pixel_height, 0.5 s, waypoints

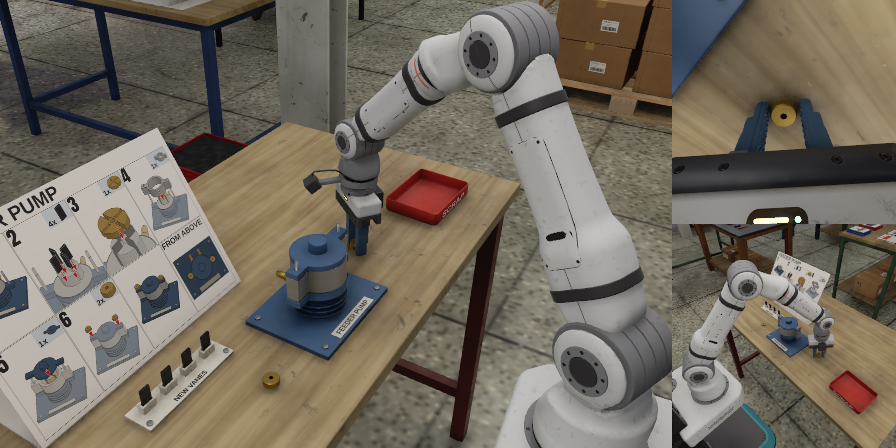R 43 713 1029, 0 100 0, -35 0 94, 32. Camera 725, 0 55 84, 100 0 0

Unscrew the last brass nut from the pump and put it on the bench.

R356231037500504500512
